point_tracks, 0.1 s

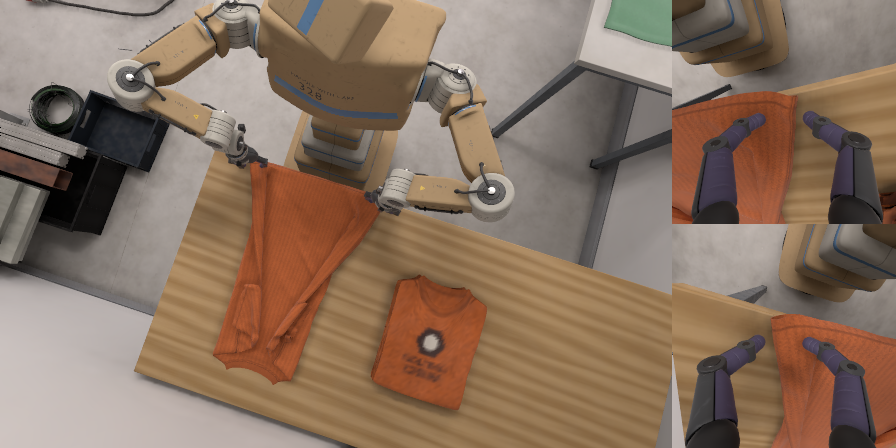R -271 -192 1208, 5 11 99, 100 5 -5, 44, tips 0 -30 146, 0 30 147. L 140 -60 1196, -4 7 100, 86 50 0, 44, tips 0 31 146, 0 -30 146. Base. Camera 1216, 0 -10 -99
0: (240.1, 152.8, 1.089)
1: (241.6, 163.3, 1.210)
2: (261.0, 164.1, 1.206)
3: (0.000, -0.030, 0.146)
4: (0.000, 0.030, 0.147)
10: (385.3, 199.1, 1.077)
11: (387.2, 209.2, 1.196)
12: (370.1, 199.2, 1.196)
13: (0.000, 0.031, 0.146)
14: (0.000, -0.030, 0.146)
base: (0.000, 0.000, 0.000)

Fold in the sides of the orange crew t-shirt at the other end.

0: (240.7, 153.6, 1.097)
1: (242.2, 163.9, 1.218)
2: (261.5, 164.7, 1.215)
10: (384.9, 199.5, 1.085)
11: (386.7, 209.5, 1.205)
12: (369.8, 199.6, 1.204)
